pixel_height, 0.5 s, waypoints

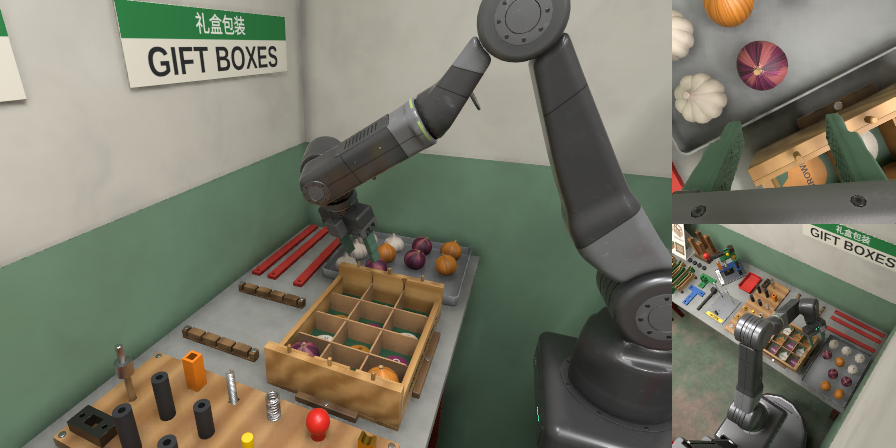R 53 399 767, 33 92 21, 69 -8 -72, 62. Base. Camera 499, 0 40 92, 100 0 0

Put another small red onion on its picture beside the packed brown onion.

R368252072506509493500 B500500500
